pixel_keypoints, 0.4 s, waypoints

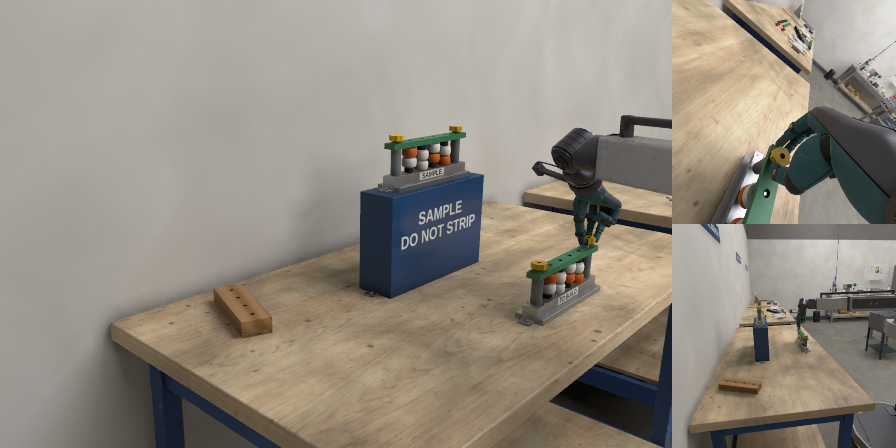R 539 28 1400, -1 96 28, 78 -17 60, 22, tips 15 30 122, 23 66 122, 6 67 123, -8 29 64, -17 31 56. Base. Camera 526, 0 -96 -27

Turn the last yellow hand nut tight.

R755436501742517511756518491t500503500i500498500m499499500r500500499l501500501 B500500500
